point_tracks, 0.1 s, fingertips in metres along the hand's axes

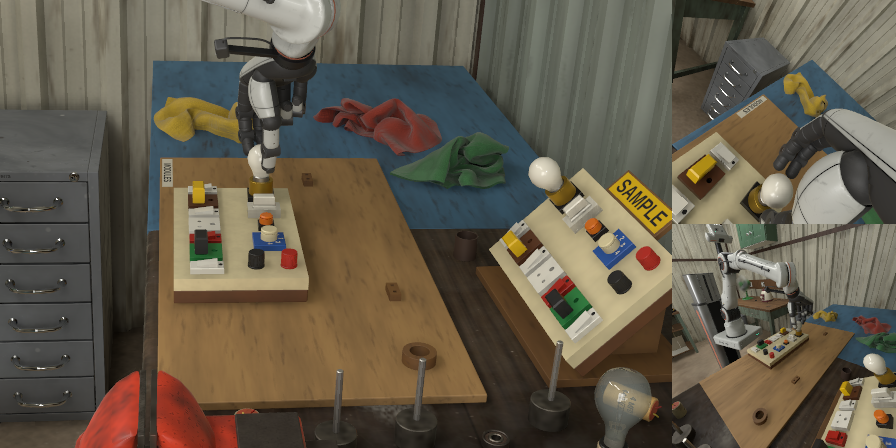R -115 -114 1754, -4 91 41, -31 -41 86, 53, tips 21 29 176, 34 103 178, 9 104 178, -14 57 94, -30 55 84. Base. Camera 755, 6 -91 -41
0: (262.2, 76.4, 1.704)
1: (267.3, 158.6, 1.722)
2: (255.5, 142.2, 1.785)
3 thumb: (0.021, 0.029, 0.176)
4 index: (0.034, 0.103, 0.178)
5 middle: (0.009, 0.104, 0.178)
6 ring: (-0.014, 0.057, 0.094)
7 little: (-0.030, 0.055, 0.084)
base: (0.000, 0.000, 0.000)

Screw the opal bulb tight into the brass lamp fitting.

0: (264.2, 77.1, 1.705)
1: (272.6, 158.9, 1.727)
2: (251.2, 143.1, 1.784)
3 thumb: (0.022, 0.029, 0.176)
4 index: (0.034, 0.102, 0.178)
7 little: (-0.030, 0.056, 0.084)
